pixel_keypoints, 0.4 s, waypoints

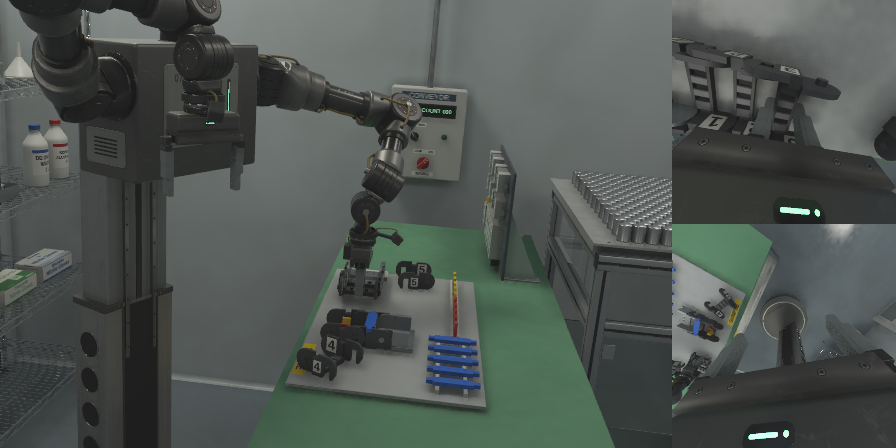R -221 -64 1268, -5 96 26, -81 11 -58, 110. L 59 161 1905, -6 96 26, -13 25 -96, 27. Base. Camera 687, 6 -96 -26

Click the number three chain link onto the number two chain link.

R368333500 L525540504521611510522608497
